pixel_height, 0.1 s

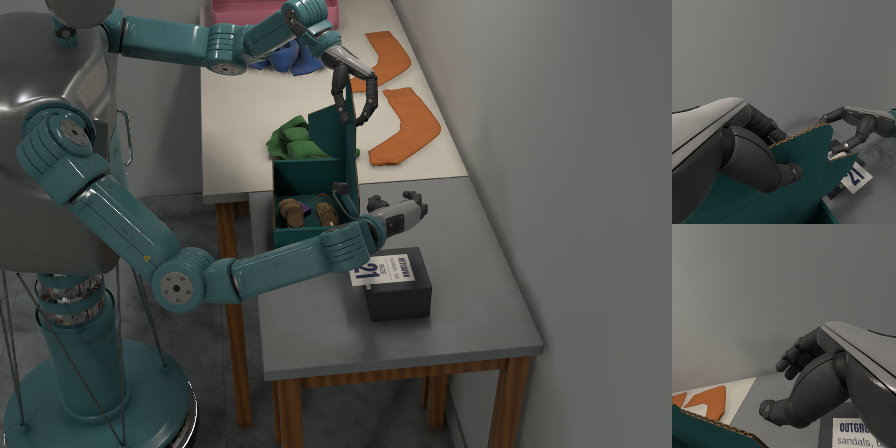R 101 927 1299, -8 31 95, 100 0 9, 40, tips 15 20 124, 21 74 125, 4 74 125. L 32 832 1425, -6 79 -61, -100 0 9, 9, tips 15 -34 124, 21 -61 126, 4 -54 125. Base. Camera 1119, 0 60 80, 100 0 0

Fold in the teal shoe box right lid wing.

R391198192500500500501t500500500i500500500m500500500 L352117287500500500492t503478492i499514495m501505497 B500500500
